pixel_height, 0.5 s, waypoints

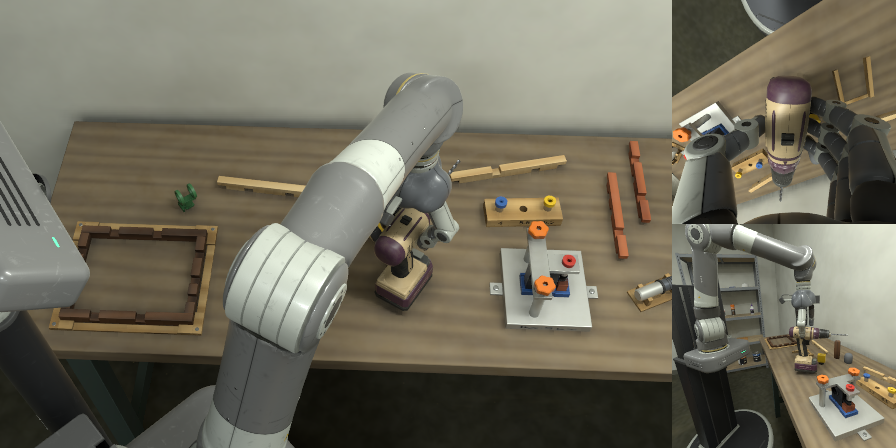R 104 1087 748, -2 100 -1, -83 -1 55, 46, tips 0 -32 174, 30 37 177, 0 37 177, -30 36 178. Base. Camera 1282, -1 82 57, 100 1 0

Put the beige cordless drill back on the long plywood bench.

R428184221501464499485t500523491i500487497m500487497r500487497 B500500500
